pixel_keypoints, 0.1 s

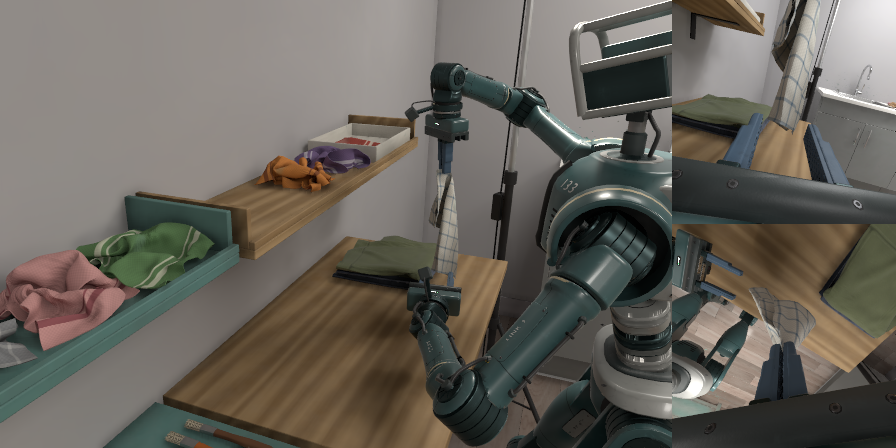R 257 -133 1318, 4 93 36, -41 -31 86, 2. L 234 121 1283, 24 -42 87, 97 9 -22, 46. Base. Camera 1509, 1 -94 -33

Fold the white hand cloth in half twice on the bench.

R609339500609416502605414498 L594618503613578503585573503 B500500500
